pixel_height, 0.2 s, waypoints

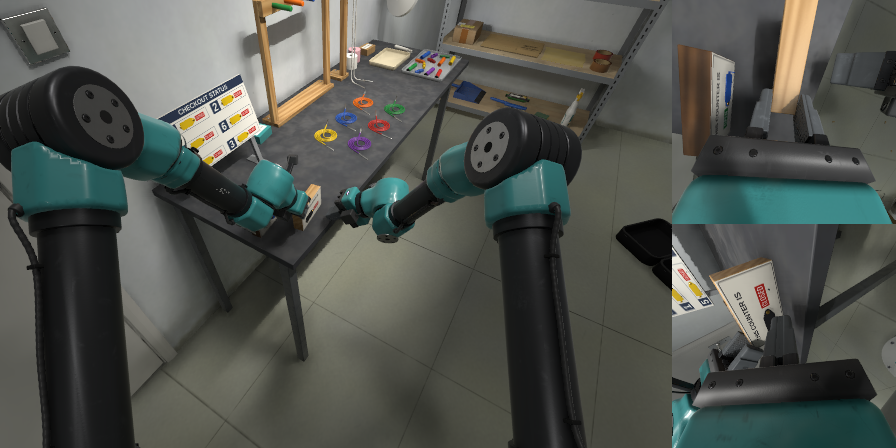R -9 683 674, -76 58 30, 54 82 -20, 0. L -103 644 649, 20 87 46, 92 -1 -39, 29. Camera 721, 0 73 68, 100 0 0

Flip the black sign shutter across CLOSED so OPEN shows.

R325219029500500500501 L296208077500500500471
